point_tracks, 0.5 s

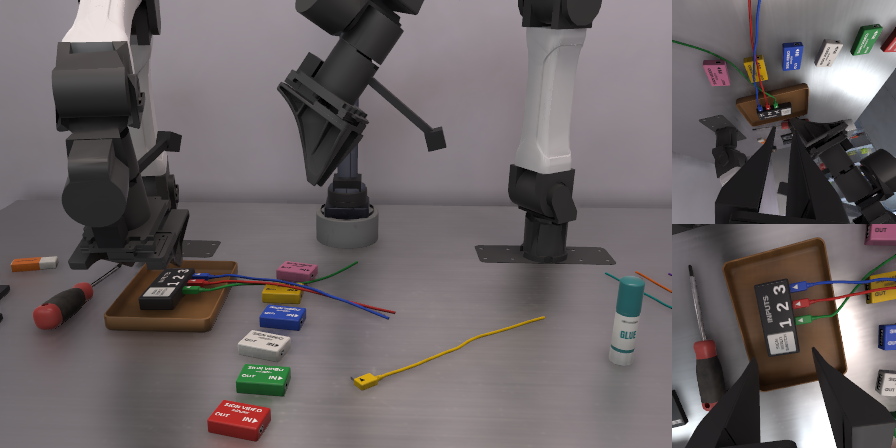R -223 41 854, 7 81 58, 99 -1 -11, 58. L -20 -57 829, -56 80 22, -34 2 -94, 19. Camera 396, 0 -94 -33
0: (130.4, 172.4, 0.785)
1: (123.1, 256.1, 0.858)
2: (184.4, 256.0, 0.850)
10: (376.1, 90.2, 0.803)
11: (312.4, 174.1, 0.811)
12: (324.1, 175.6, 0.847)

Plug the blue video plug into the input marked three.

0: (123.5, 119.2, 0.774)
1: (116.2, 217.6, 0.832)
2: (178.7, 214.4, 0.821)
10: (376.0, 90.2, 0.803)
11: (312.2, 174.0, 0.811)
12: (324.1, 175.6, 0.848)
